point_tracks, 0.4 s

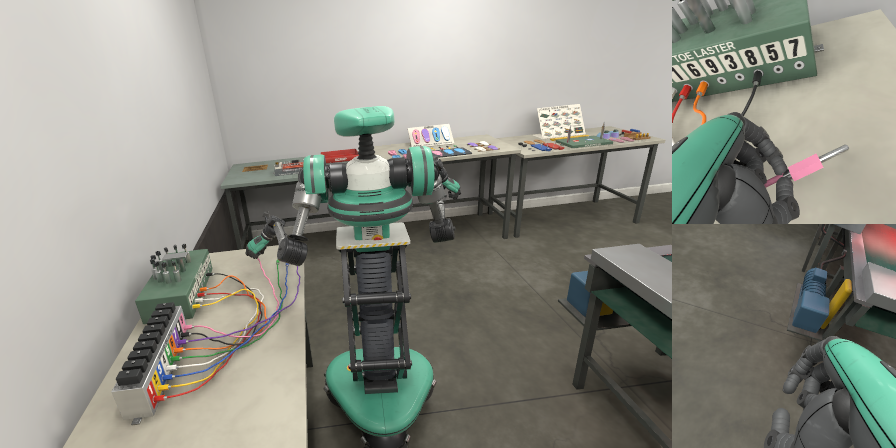R 558 -127 1980, -1 74 68, 100 6 -6, 7, tips 18 31 106, 18 63 108, 6 43 74, -10 40 66, -22 39 60. L -382 156 1916, -5 74 67, 90 -26 35, 0, tips 18 -38 106, 19 -55 108, 7 -45 62, -10 -43 56, -22 -41 51. Base. Camera 1766, -9 -91 -40
0: (452.4, 177.7, 1.898)
1: (444.7, 197.2, 1.981)
2: (450.2, 197.5, 1.979)
3: (0.018, 0.031, 0.106)
4: (0.018, 0.063, 0.108)
5: (0.006, 0.043, 0.074)
6: (-0.010, 0.040, 0.066)
7: (-0.022, 0.039, 0.060)
10: (253.2, 237.6, 1.836)
11: (257.4, 254.8, 1.920)
12: (253.4, 256.0, 1.913)
13: (0.018, -0.038, 0.106)
14: (0.019, -0.055, 0.108)
15: (0.007, -0.045, 0.062)
16: (-0.010, -0.043, 0.056)
17: (-0.022, -0.041, 0.051)
base: (0.000, 0.000, 0.000)

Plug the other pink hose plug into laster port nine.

0: (452.4, 177.7, 1.899)
1: (444.6, 197.2, 1.981)
2: (450.2, 197.5, 1.979)
3: (0.018, 0.031, 0.107)
6: (-0.010, 0.040, 0.065)
7: (-0.021, 0.039, 0.060)
10: (244.7, 236.3, 1.806)
11: (247.1, 254.1, 1.889)
12: (243.3, 255.9, 1.877)
13: (0.019, -0.051, 0.099)
14: (0.022, -0.042, 0.100)
16: (-0.011, -0.043, 0.056)
17: (-0.021, -0.041, 0.052)
